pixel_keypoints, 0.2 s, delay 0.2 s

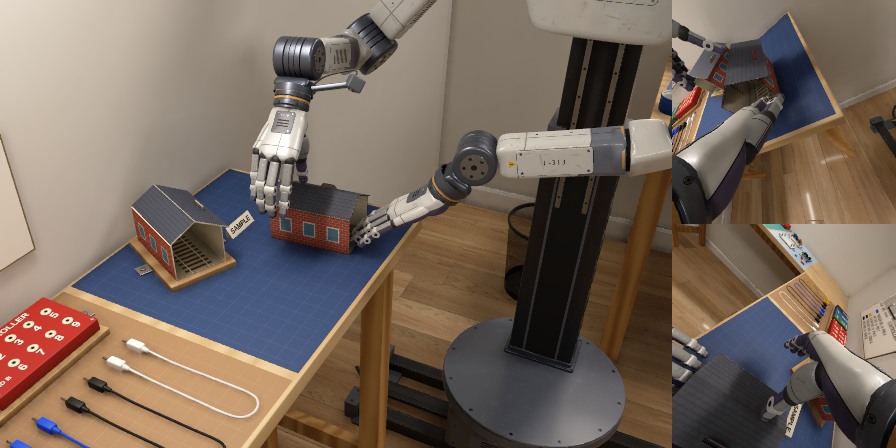R -74 -53 1126, 1 84 55, -29 53 -80, 96, tips 16 -10 124, 21 106 124, 4 107 125, -12 107 122, -28 103 103. L 132 43 1196, 4 85 53, 97 10 -24, 29, tips 56 -104 74, 27 -143 96, 4 -153 103, -18 -145 97, -40 -123 85. Base. Camera 1533, -1 -84 -55

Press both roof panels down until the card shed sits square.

R451300454466383458441431454t499498499i500499500m500500499r500501500l500501499 L573443498580533501557527499t501501501i500500500m501513512r500500500l500500501 B500500500
